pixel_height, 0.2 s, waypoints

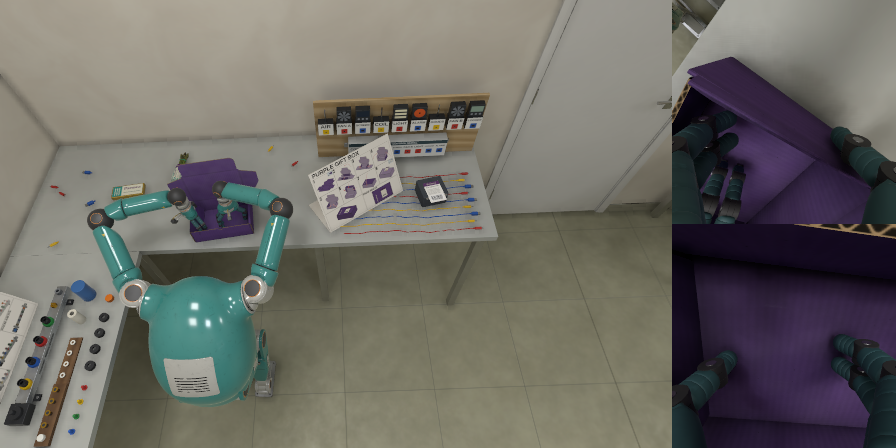R -535 1627 1102, -1 100 -1, -95 -1 -32, 88, tips 0 -52 145, 12 52 146, -12 52 146. L -693 1589 1073, 0 99 14, -69 -10 71, 86, tips 0 52 145, 12 -50 146, -12 -51 147. Base. Camera 1646, -3 83 55, 100 4 0

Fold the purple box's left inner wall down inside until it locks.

R234222001498500499485t500507501i500497500m500502501 L195221055499498500497t500497500i500504500m500502500
